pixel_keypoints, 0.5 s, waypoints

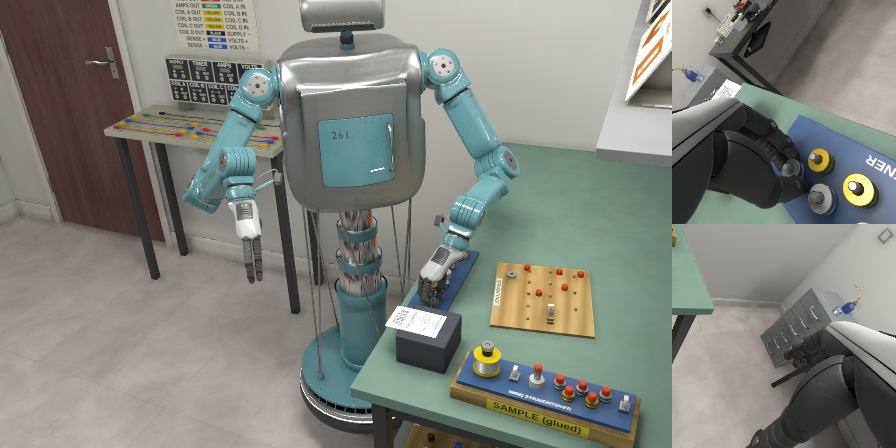R -176 83 1412, 7 87 49, 12 49 -87, 96, tips 15 -12 123, 21 106 124, 4 106 125. L 234 180 1531, 8 87 49, 72 -39 57, 16, tips 15 -31 125, 24 -62 126, 7 -62 126. Base. Camera 1778, -7 -87 -49

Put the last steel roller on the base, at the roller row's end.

R412483500 L596548500602605502591617499t500504500i500497500m500494501 B500500500
